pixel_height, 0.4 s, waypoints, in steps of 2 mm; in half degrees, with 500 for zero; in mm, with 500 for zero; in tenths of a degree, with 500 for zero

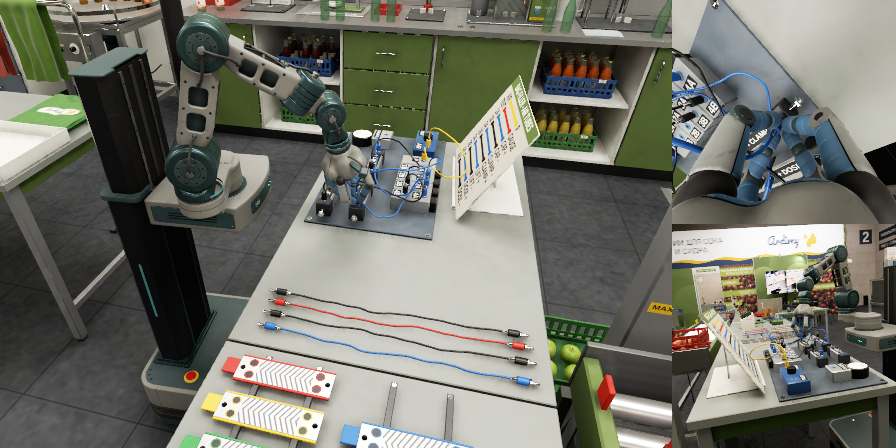R 40 657 1024, 22 97 13, -95 19 25, 8, tips 0 -17 157, 9 0 153, 0 10 154, -20 0 157. Base. Camera 1584, 0 59 81, 100 1 0

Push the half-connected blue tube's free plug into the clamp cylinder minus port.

R352199460500500500492t500511495i493500496m500493496r517500492 B500500500
